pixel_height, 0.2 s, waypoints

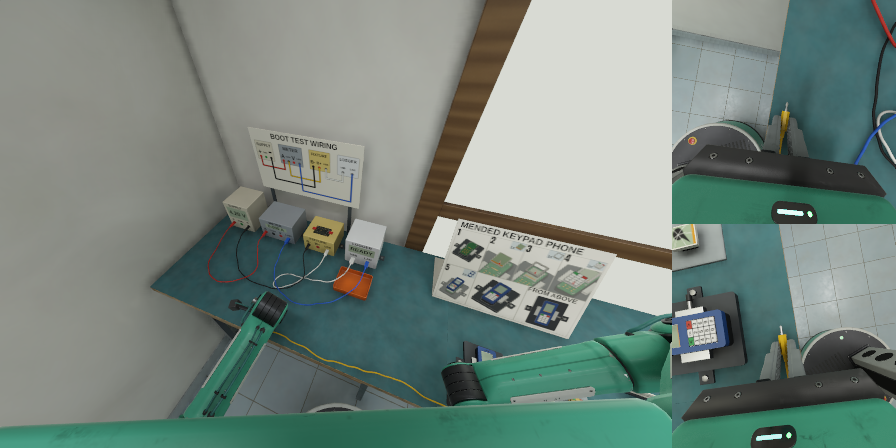R 350 761 61, 40 90 -15, -36 0 -93, 11. L -254 761 291, -39 91 15, 35 0 94, 11. Base. Camera 776, 0 70 71, 100 0 0

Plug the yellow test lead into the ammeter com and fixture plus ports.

R472415021501500500490 L258324018501500500489 B500500500
